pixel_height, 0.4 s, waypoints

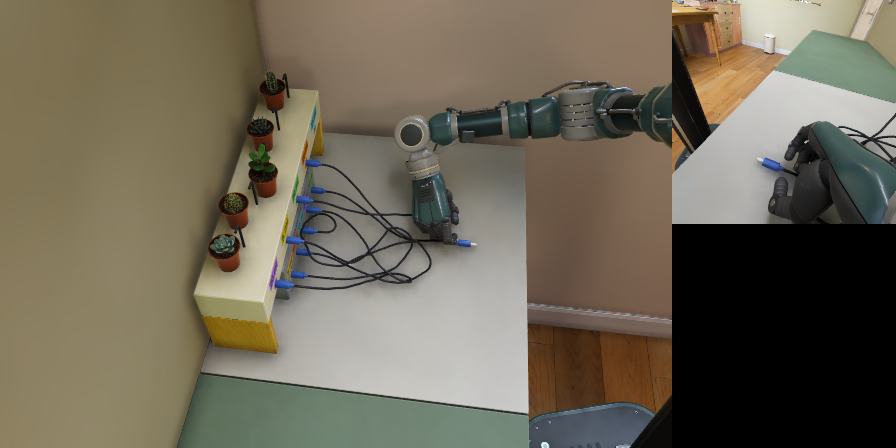R 184 1108 834, 45 89 -8, -16 0 -99, 13, tips 17 27 106, 17 67 107, 7 43 74, -10 40 66, -21 39 60. Base. Camera 1134, -4 79 61, 100 5 0

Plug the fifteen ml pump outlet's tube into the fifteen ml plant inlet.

R461241009501503500499t500500500i500500500m500500499r500500500l500500500 B500500500
